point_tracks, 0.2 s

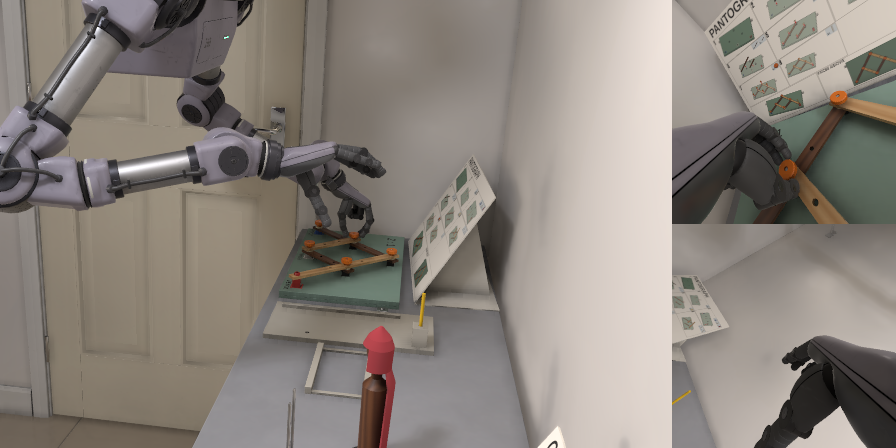R 23 -47 1250, 66 71 23, 68 -70 20, 96, tips 15 -12 123, 26 105 124, 5 106 125, -16 106 122, -40 102 103. L 47 21 1953, -7 95 31, -95 3 -32, 28, tips 15 -26 124, 22 -68 125, 5 -69 125, -11 -40 66, -27 -38 59. Base. Camera 690, 6 -95 -31
0: (300.2, 141.8, 1.223)
1: (324.8, 219.1, 1.239)
2: (372.1, 170.8, 1.262)
3: (0.015, -0.012, 0.123)
4: (0.026, 0.105, 0.124)
5: (0.005, 0.106, 0.125)
6: (-0.016, 0.106, 0.122)
7: (-0.040, 0.102, 0.103)
10: (356.7, 186.7, 1.916)
11: (344.3, 231.4, 1.945)
12: (361.5, 230.8, 1.960)
13: (0.015, -0.026, 0.124)
14: (0.022, -0.068, 0.125)
15: (0.005, -0.069, 0.125)
16: (-0.011, -0.040, 0.066)
17: (-0.027, -0.038, 0.059)
base: (0.000, 0.000, 0.000)

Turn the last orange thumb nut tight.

0: (300.3, 141.8, 1.222)
1: (325.0, 219.2, 1.238)
2: (372.2, 170.8, 1.262)
10: (357.0, 186.8, 1.915)
11: (347.0, 232.8, 1.936)
12: (359.9, 229.6, 1.968)
13: (0.015, -0.025, 0.124)
16: (-0.011, -0.040, 0.065)
17: (-0.027, -0.037, 0.059)
